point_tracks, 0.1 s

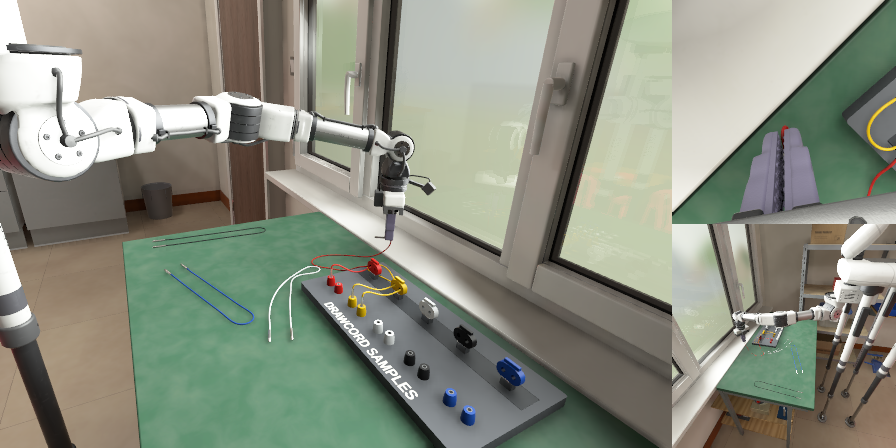R 135 27 976, -4 93 37, -8 37 -93, 3. Base. Camera 452, 3 -93 -37
0: (392.6, 188.1, 0.932)
1: (387.9, 231.8, 0.987)
2: (388.4, 235.4, 0.965)
base: (0.000, 0.000, 0.000)

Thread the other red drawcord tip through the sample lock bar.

0: (405.5, 194.6, 0.892)
1: (399.0, 240.0, 0.946)
2: (401.9, 243.4, 0.927)
